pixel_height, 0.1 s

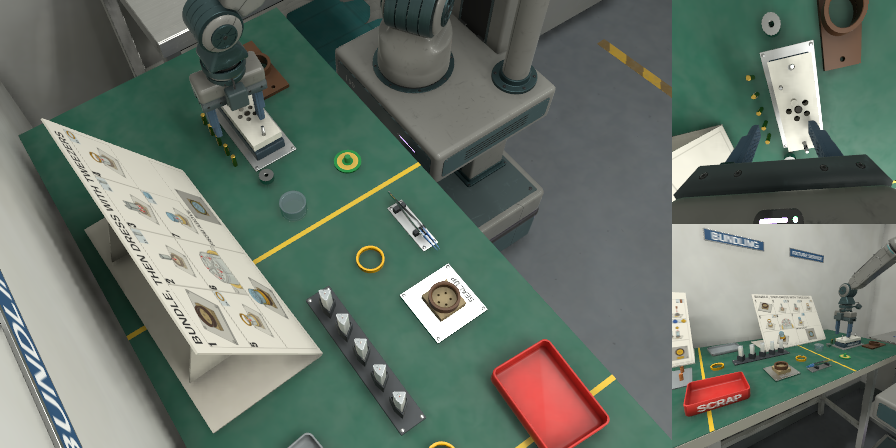R -211 915 743, -1 100 0, 89 1 45, 68. Camera 980, -4 86 50, 100 5 0

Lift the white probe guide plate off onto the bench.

R244109058501488499508
